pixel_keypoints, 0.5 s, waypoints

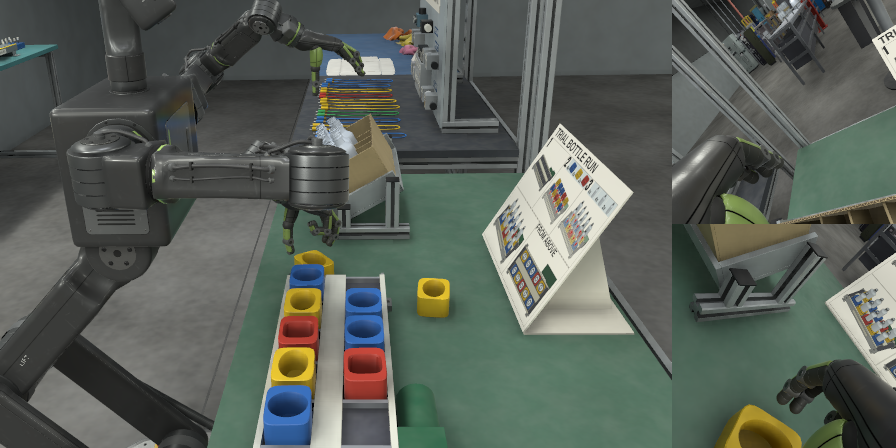R -54 39 1388, 2 92 40, 86 -21 46, 69, tips 15 5 124, 24 89 125, 7 89 125, -10 40 66, -21 39 60. L 5 -332 1590, 32 83 46, -89 42 -15, 96, tips 15 12 123, 21 -106 124, 4 -106 125, -13 -107 122, -28 -104 102. Base. Camera 654, -2 -92 -39

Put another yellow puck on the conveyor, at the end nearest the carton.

R475462507457552506495536507t500500500i500501500m500501500r500500500l500500500 L484212500 B500500500
